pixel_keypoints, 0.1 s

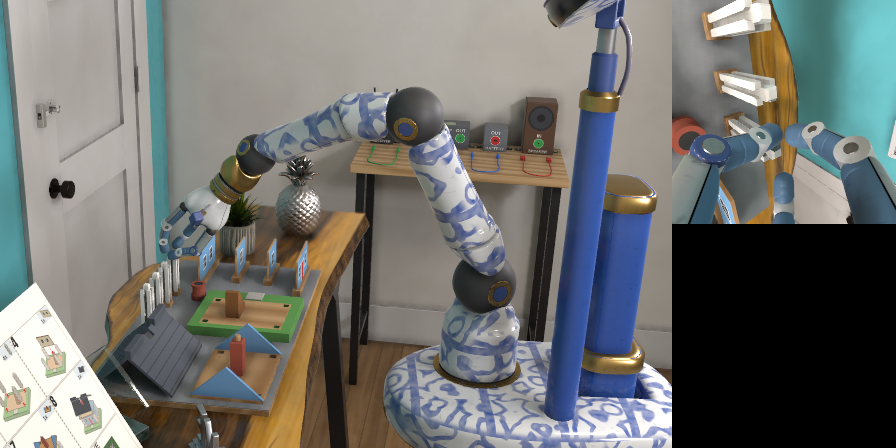R -312 47 1732, -67 69 27, -57 -71 41, 26, tips 0 -10 147, 8 5 147, -38 22 146. Base. Camera 753, 3 -94 -34

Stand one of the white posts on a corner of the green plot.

R376479502343559501329530503t500500500i500500499m500500500 B500500500
